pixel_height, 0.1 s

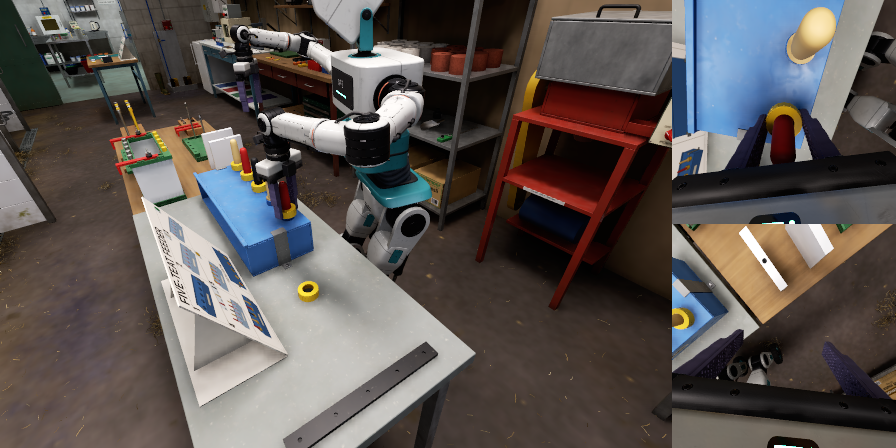R -368 367 1434, 0 100 0, 21 0 98, 128. L -168 511 815, 0 100 0, 59 0 81, 52. Base. Camera 643, -3 57 82, 100 4 0

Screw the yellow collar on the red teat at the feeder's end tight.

R252103275 L286209132500554500494
